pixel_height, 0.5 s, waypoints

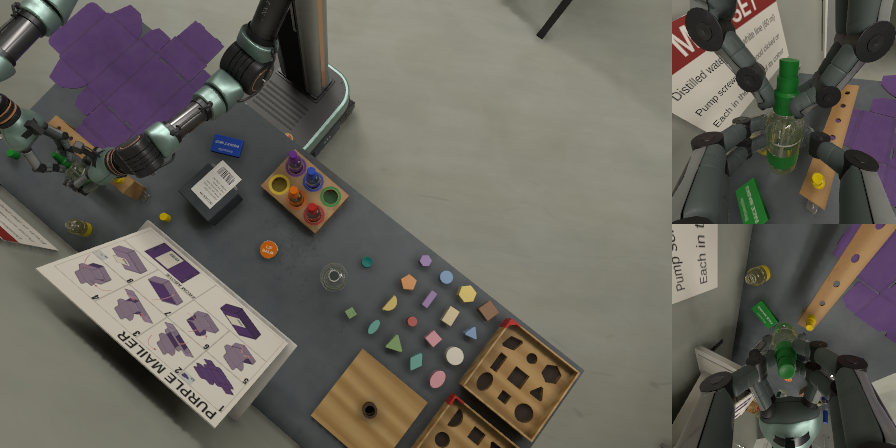R -614 1039 320, 25 91 -34, 20 29 94, 12, tips 0 -15 145, 12 16 146, -12 11 145. L -599 1080 305, -84 54 0, 19 30 93, 31, tips 0 24 145, 12 -24 146, -12 -24 146. Base. Camera 1303, 0 99 17, 100 0 0

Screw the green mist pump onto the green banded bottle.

R062160264489458515511t500493501i500506500m500507501 L078172222500500500485t500469486i500523492m500524492 B500500500
